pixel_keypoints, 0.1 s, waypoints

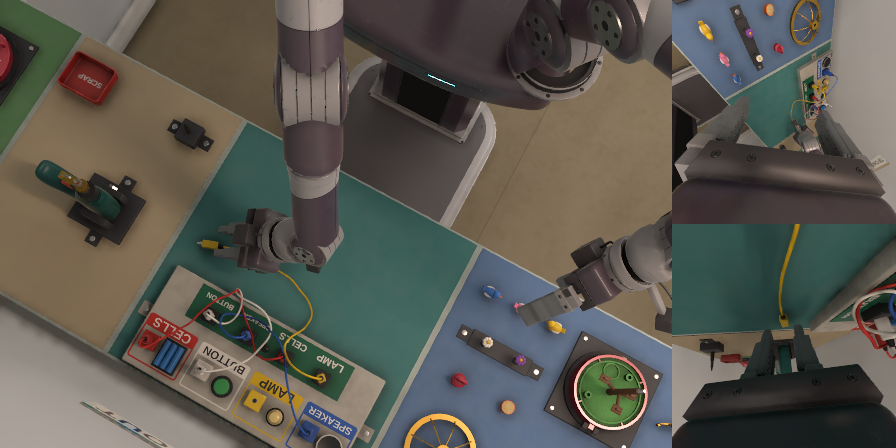R -182 31 1359, -69 4 73, -17 96 -21, 29. L 296 104 1132, -54 38 75, -68 33 -66, 94. Base. Camera 1385, 1 -21 -98

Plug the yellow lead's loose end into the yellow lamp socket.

R435523505394506505388548505 L779567500689635500731588500 B499500500
